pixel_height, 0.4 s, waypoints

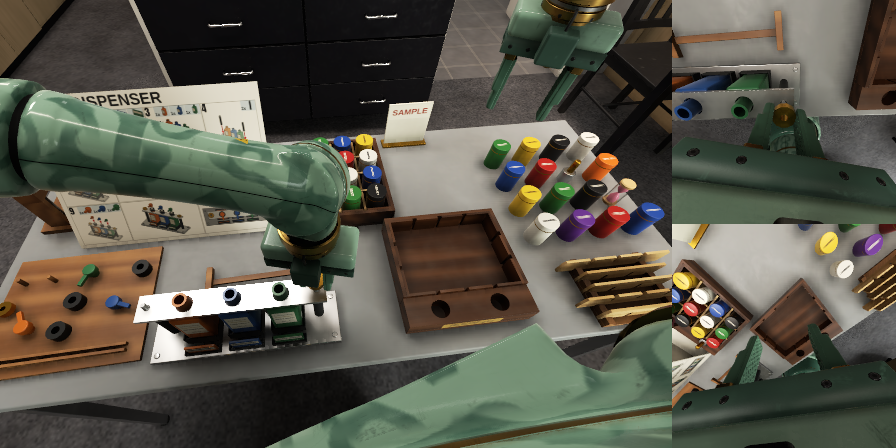R 264 277 402, -1 100 1, 92 1 -39, 59. L -30 430 197, 0 100 0, 99 0 -15, 26. Base. Head -22 55. Camera 587, 0 82 57, 100 0 0

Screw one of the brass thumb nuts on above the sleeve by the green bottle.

R516103310500500500500 L315283141499500500489 B500500500
